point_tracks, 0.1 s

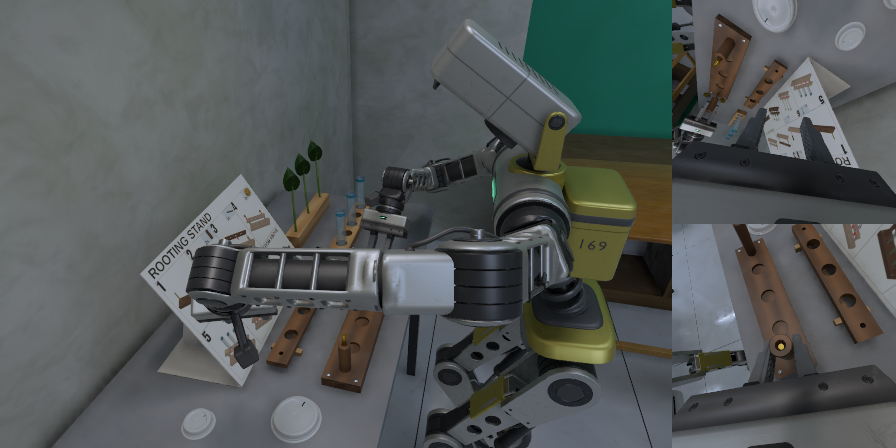R 95 92 1057, -26 96 -9, -89 -20 41, 24. L -142 144 699, -2 40 91, -99 9 -6, 48. Base. Camera 722, -4 -85 -52
0: (386.7, 213.4, 1.068)
1: (382.8, 263.3, 1.048)
2: (365.9, 259.0, 1.066)
10: (231.4, 294.0, 0.589)
11: (224.5, 315.3, 0.697)
12: (267.1, 311.1, 0.701)
base: (0.000, 0.000, 0.000)

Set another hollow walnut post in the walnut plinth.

0: (386.5, 222.5, 1.081)
1: (378.0, 270.7, 1.067)
2: (370.4, 268.6, 1.075)
10: (231.3, 294.1, 0.589)
11: (224.4, 315.4, 0.697)
12: (267.1, 311.1, 0.701)
